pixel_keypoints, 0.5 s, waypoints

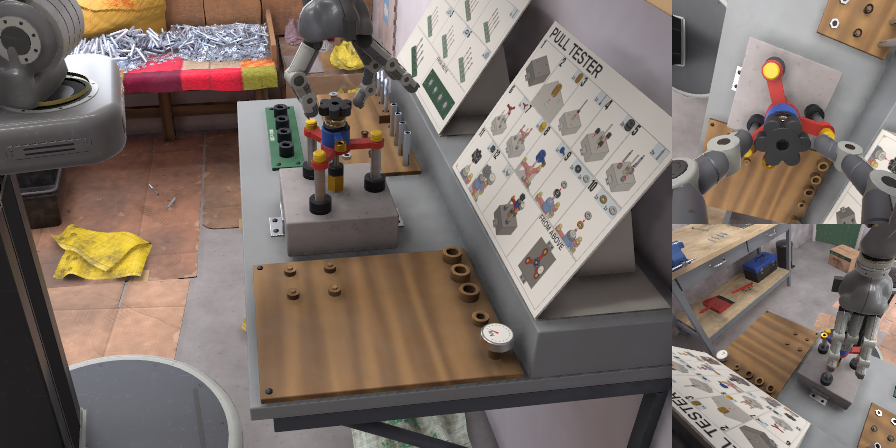R 0 -204 1194, 2 83 56, 91 -24 33, 63, tips 0 -44 176, 30 125 156, 0 42 178, -30 125 157. Camera 716, 0 -84 -55

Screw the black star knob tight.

R498208501486326491511303511t500505500i500499500m500495500r500501500
